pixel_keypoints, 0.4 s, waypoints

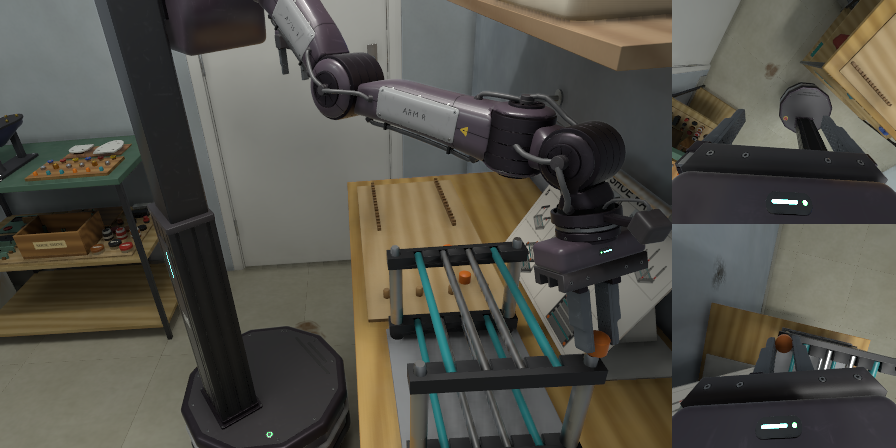R 299 129 542, 18 97 18, -95 22 -23, 23. L -124 -457 1426, 8 87 49, 56 37 -74, 110. Base. Camera 634, -8 -87 -49

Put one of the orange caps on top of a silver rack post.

R745524507767666505741679508 L453210500 B500500500
